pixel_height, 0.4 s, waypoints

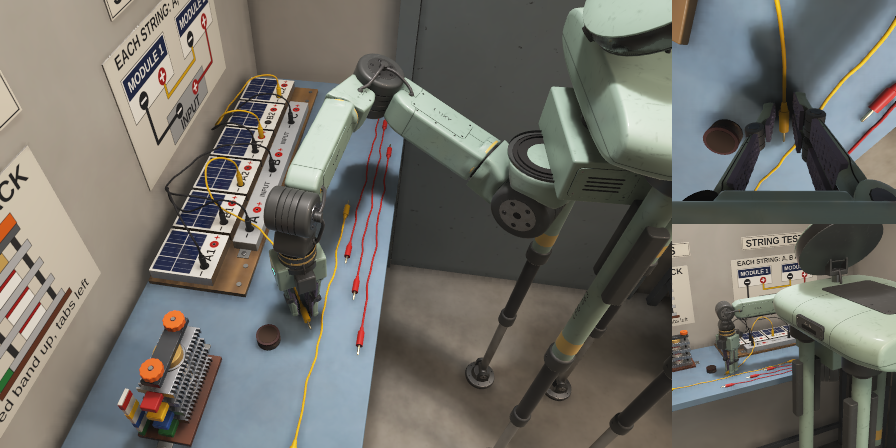R -67 784 521, 0 100 0, 94 0 35, 20. Camera 806, 0 74 68, 100 1 0

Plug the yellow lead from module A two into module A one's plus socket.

R301304020500500500488
